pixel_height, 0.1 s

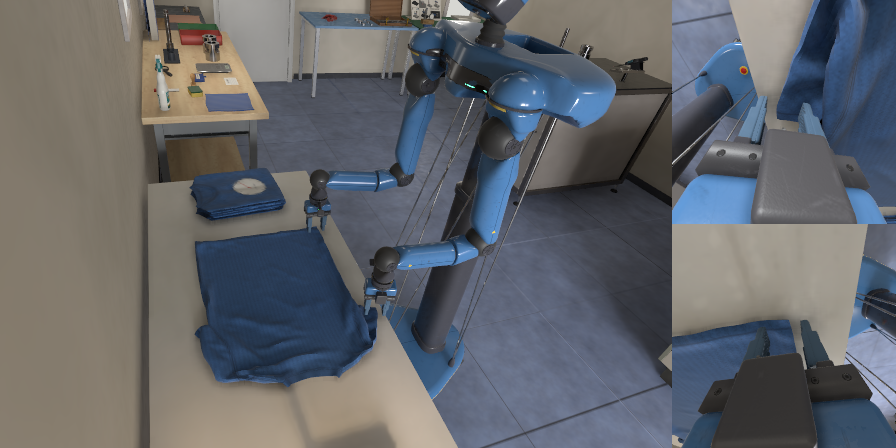R 23 1042 1355, 0 100 0, 95 0 32, 46. L 233 1042 942, 0 100 1, -100 0 -2, 47. Base. Camera 1061, 6 60 80, 99 -10 0

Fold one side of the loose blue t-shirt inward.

R314227015 L374310015500500500500 B500500500
